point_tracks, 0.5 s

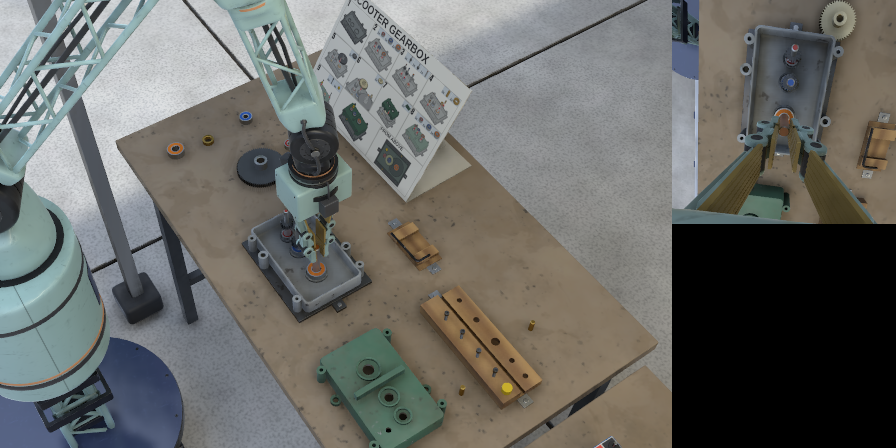R -40 47 1768, 0 61 79, 84 -43 33, 15. Camera 1547, 0 -60 -80
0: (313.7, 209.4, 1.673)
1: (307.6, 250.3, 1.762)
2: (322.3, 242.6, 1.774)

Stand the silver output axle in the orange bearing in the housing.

0: (313.8, 209.8, 1.674)
1: (305.2, 251.9, 1.761)
2: (324.7, 241.7, 1.777)
